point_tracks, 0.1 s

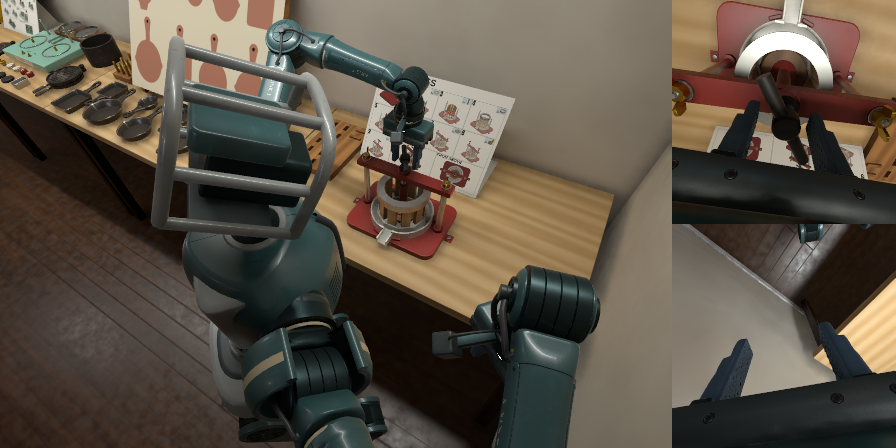R 212 203 512, 8 63 78, -29 -73 62, 69. L 177 -163 977, 8 63 77, -79 -44 44, 48. Base. Camera 896, -8 -64 -77
0: (520.3, 340.8, 0.419)
1: (513.4, 410.3, 0.485)
2: (477.0, 345.1, 0.540)
10: (407.5, 119.4, 0.884)
11: (393.1, 154.1, 0.992)
12: (416.4, 163.9, 0.962)
base: (0.000, 0.000, 0.000)

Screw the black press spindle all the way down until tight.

10: (408.4, 113.0, 0.871)
11: (393.2, 149.1, 0.978)
12: (417.2, 158.5, 0.949)
